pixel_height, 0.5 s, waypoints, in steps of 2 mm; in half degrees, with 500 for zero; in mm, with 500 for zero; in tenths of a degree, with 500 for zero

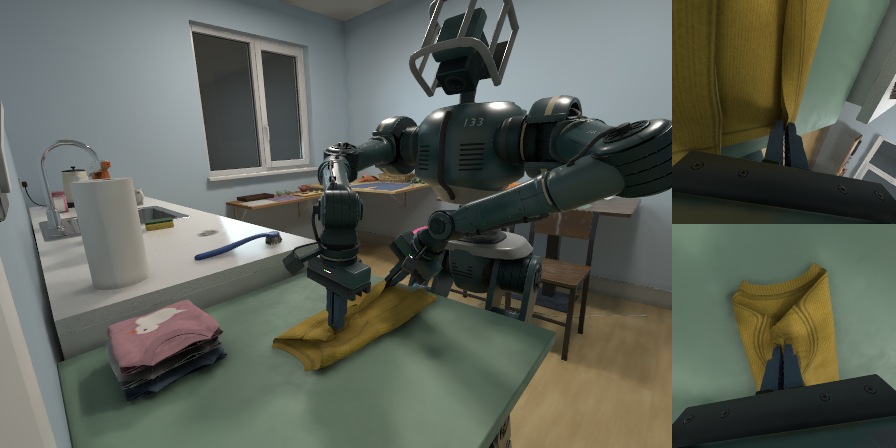R -14 303 534, -8 99 9, -70 -12 71, 3. L 121 317 740, -47 74 48, -52 -67 53, 4. Base. Camera 1182, -1 23 97, 100 5 0

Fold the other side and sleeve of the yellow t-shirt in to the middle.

R333315443501500501498 L391279432500500500501
